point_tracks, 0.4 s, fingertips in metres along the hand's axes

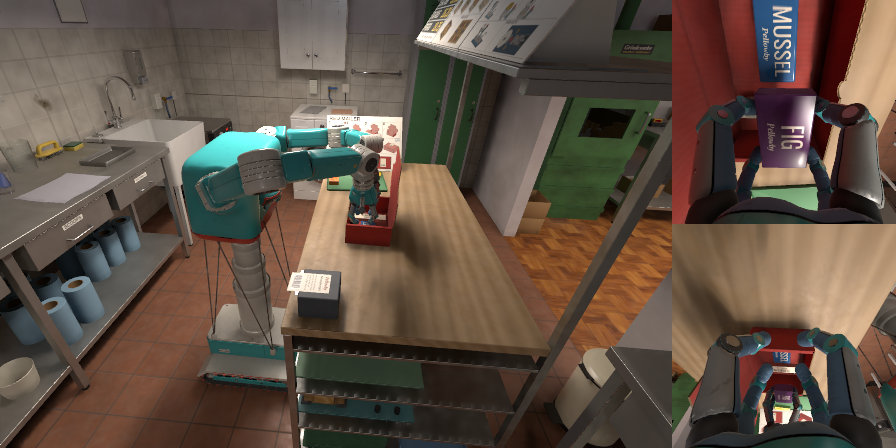R 88 -25 1027, 8 70 71, -63 -52 58, 43, tips 0 -28 124, 28 0 123, 0 28 123, -28 0 123. L 123 -106 1281, -2 85 52, -77 32 -56, 72, tips 0 44 123, 41 0 123, 0 -41 123, -43 0 123. Base. Camera 688, 3 -85 -52
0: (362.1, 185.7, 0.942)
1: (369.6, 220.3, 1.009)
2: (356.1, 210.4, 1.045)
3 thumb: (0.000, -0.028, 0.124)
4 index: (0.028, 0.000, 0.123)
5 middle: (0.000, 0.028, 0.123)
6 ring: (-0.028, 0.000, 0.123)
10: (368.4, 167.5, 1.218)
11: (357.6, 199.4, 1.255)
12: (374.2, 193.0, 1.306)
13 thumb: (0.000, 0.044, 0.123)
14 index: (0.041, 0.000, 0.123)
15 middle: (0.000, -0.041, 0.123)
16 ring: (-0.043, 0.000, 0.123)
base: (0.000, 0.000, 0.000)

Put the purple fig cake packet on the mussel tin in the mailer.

0: (362.1, 185.7, 0.942)
1: (369.5, 220.3, 1.009)
2: (356.1, 210.4, 1.045)
4 index: (0.029, 0.000, 0.123)
5 middle: (0.000, 0.028, 0.124)
6 ring: (-0.028, 0.000, 0.124)
10: (370.9, 177.0, 1.149)
11: (361.1, 209.9, 1.190)
12: (375.7, 203.9, 1.233)
13 thumb: (0.000, 0.031, 0.121)
14 index: (0.019, 0.000, 0.117)
15 middle: (-0.002, -0.017, 0.117)
16 ring: (-0.017, 0.000, 0.117)
